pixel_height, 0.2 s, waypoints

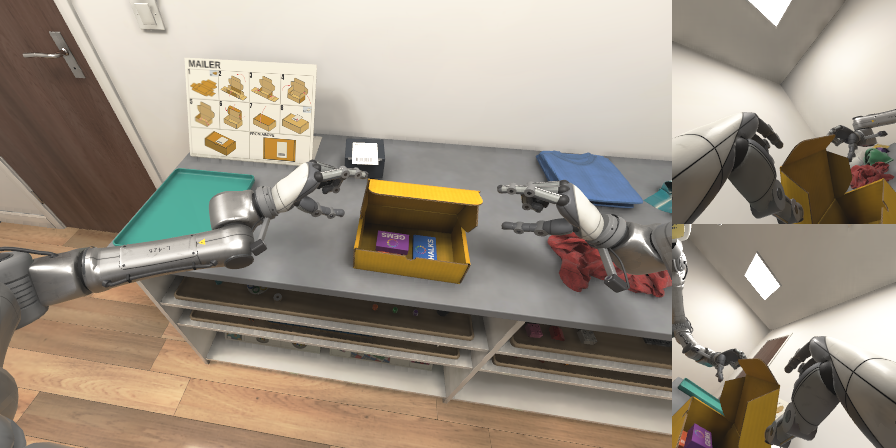R 329 402 427, -81 39 43, -38 -92 12, 55, tips 11 2 134, 16 100 135, 7 47 80, -11 44 71. L 26 397 462, 88 42 21, -40 91 -14, 57, tips 10 -1 133, 16 -101 135, 7 -47 80, -11 -44 71. Base. Head 9 46. Camera 590, 0 72 69, 100 0 0

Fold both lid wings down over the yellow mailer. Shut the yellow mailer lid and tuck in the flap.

R506206182489506488495t500504500i500495500m500500500r500500499 L349192195485493508501t500500500i500500500m500500500r500500500 B501501500
